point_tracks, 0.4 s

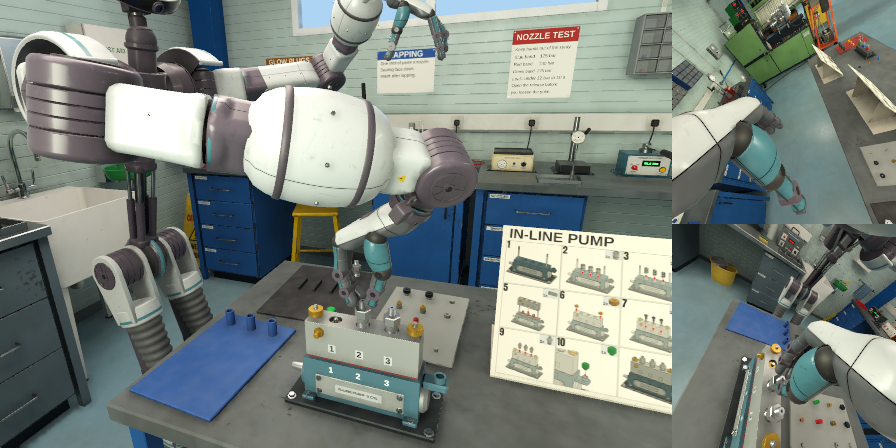R 45 119 667, 4 95 32, -77 -18 61, 9, tips 22 43 153, 33 73 155, 9 72 155. L 217 -468 1100, 2 95 32, -99 -1 10, 119, tips 21 14 152, 30 -130 154, 6 -130 154. Base. Camera 540, -3 -95 -32
0: (361.2, 226.4, 0.628)
1: (369.3, 297.0, 0.658)
2: (355.3, 291.9, 0.676)
3: (0.022, 0.043, 0.153)
4: (0.033, 0.073, 0.155)
5: (0.009, 0.072, 0.155)
10: (416.1, 3.5, 1.062)
11: (388.6, 53.3, 1.108)
12: (440.0, 51.8, 1.093)
13: (0.021, 0.014, 0.152)
14: (0.030, -0.130, 0.154)
15: (0.006, -0.130, 0.154)
base: (0.000, 0.000, 0.000)

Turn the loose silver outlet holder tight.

0: (361.3, 226.4, 0.628)
1: (368.9, 297.1, 0.657)
2: (355.1, 292.2, 0.675)
3: (0.022, 0.043, 0.154)
4: (0.033, 0.073, 0.154)
5: (0.009, 0.073, 0.155)
10: (415.7, 3.2, 1.061)
11: (388.3, 53.1, 1.106)
12: (439.7, 51.6, 1.092)
